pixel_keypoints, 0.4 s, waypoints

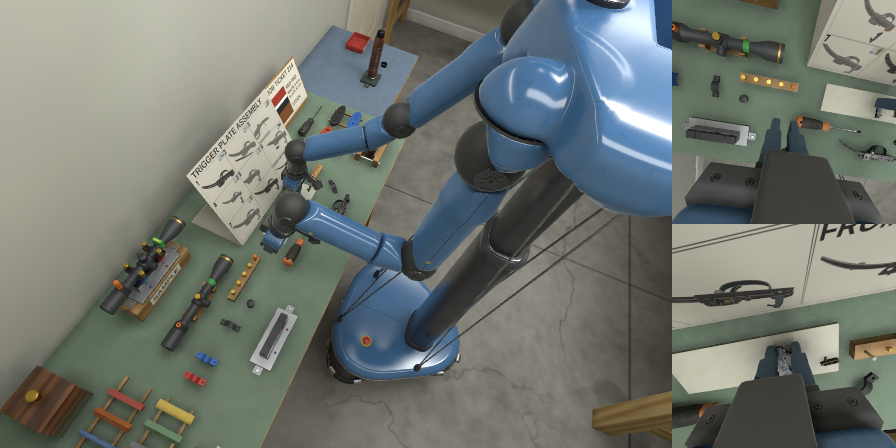R -144 -97 1393, -12 54 84, 40 -74 53, 22. L -175 59 1083, -34 42 84, 39 -75 53, 12. Base. Camera 1150, 12 -54 -84

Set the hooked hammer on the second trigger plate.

R460419488456457491461448487 L445504500 B500501500
